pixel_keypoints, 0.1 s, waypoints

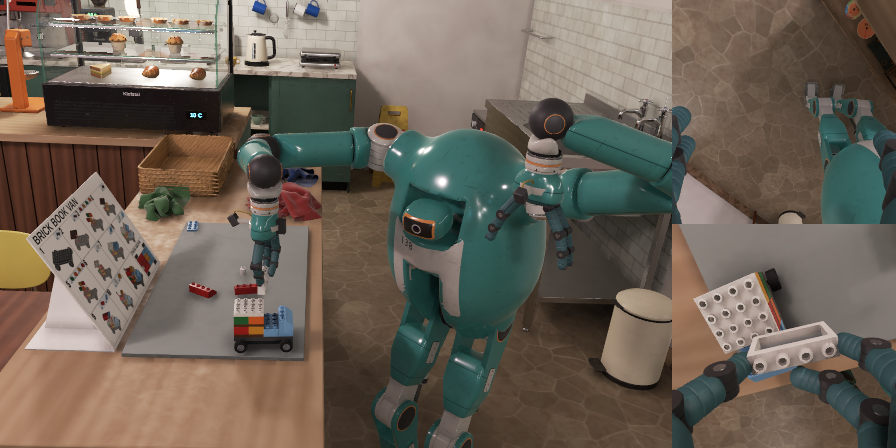R -157 108 1378, -4 92 38, 22 -36 90, 40, tips 0 -30 144, 12 43 147, -12 11 142. L 349 40 1144, -5 92 39, -72 -30 62, 126, tips 0 75 145, 12 -74 147, -12 -74 147. Base. Camera 807, 5 -92 -39

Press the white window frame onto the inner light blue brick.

R439512479437596484441580476t500522493i500464492m500500500 L700439501654513501727551500 B500500500
